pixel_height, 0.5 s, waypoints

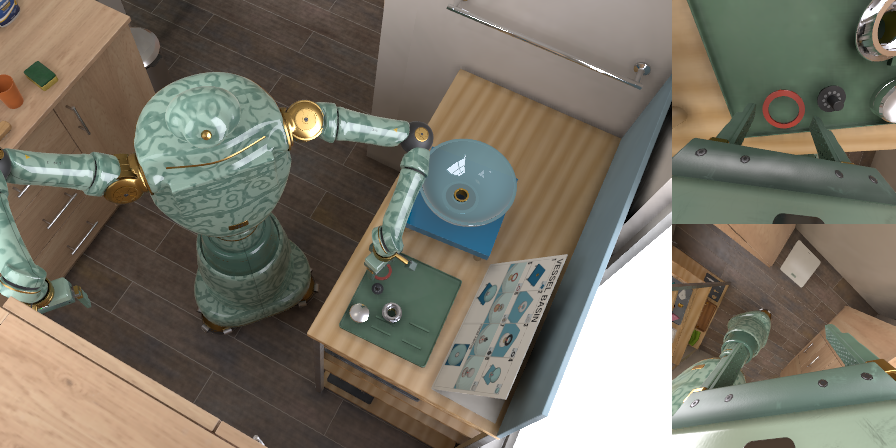R -604 1434 436, 0 100 0, -93 0 -37, 110. L 166 1775 681, 1 100 0, -73 1 -69, 76. Base. Camera 1808, 2 91 42, 100 -2 0

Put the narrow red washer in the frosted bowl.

R060310373 L380268014500500500500 B500500500
